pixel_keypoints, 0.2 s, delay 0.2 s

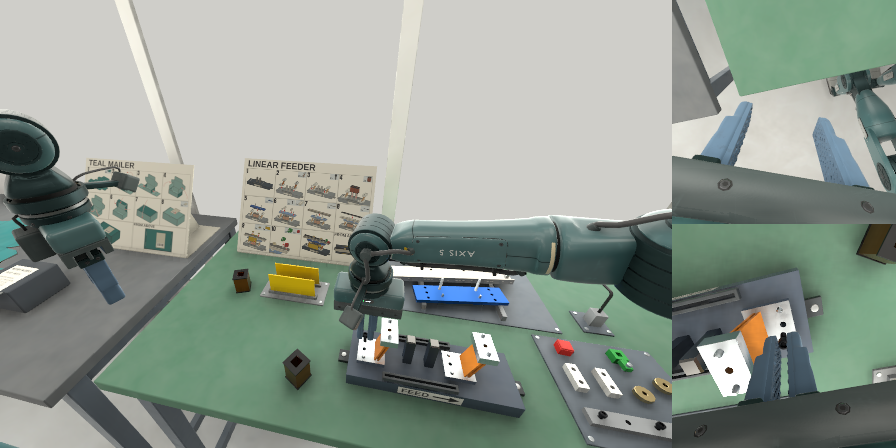R 55 201 481, 1 86 52, -98 -9 17, 8. L -346 90 386, 0 85 52, 80 31 -51, 58. Base. Head 11 31. Camera 511, 0 -86 -52

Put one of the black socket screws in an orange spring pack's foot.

R532594511534665509523662506 L226484501 B500500500
